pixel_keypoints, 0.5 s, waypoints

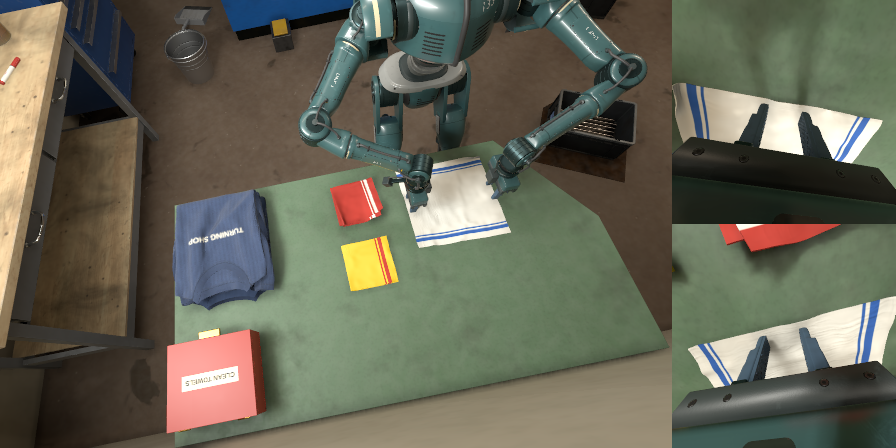R 244 -70 1113, 8 38 92, -16 -91 39, 41. L 506 -113 1108, 8 38 92, 16 91 -39, 42. Base. Camera 1843, -8 -38 -92

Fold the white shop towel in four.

R578443513575482512571457512 L666421513657462512650437511 B500500500
